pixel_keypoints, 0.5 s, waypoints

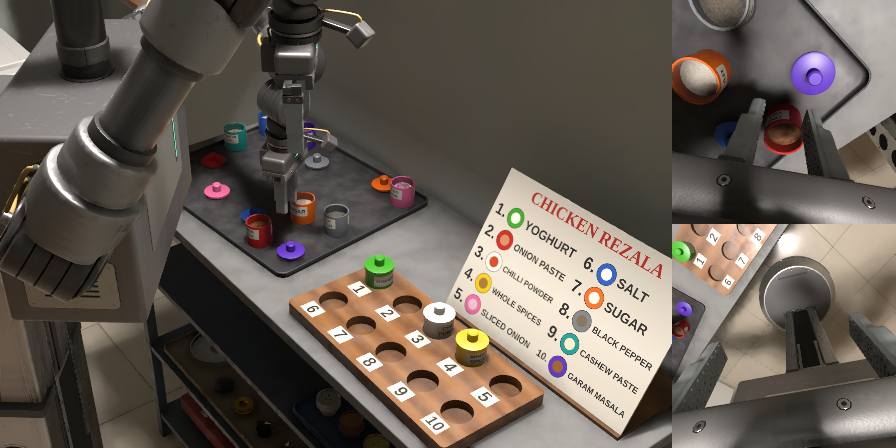R -49 -136 1304, 0 83 56, -4 56 -83, 110. L -94 -44 1876, 0 83 56, -35 52 -78, 34. Base. Camera 1110, 0 -83 -56

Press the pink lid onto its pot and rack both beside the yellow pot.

R460220500466313500459382500 L386336571383423570395405568 B500500500
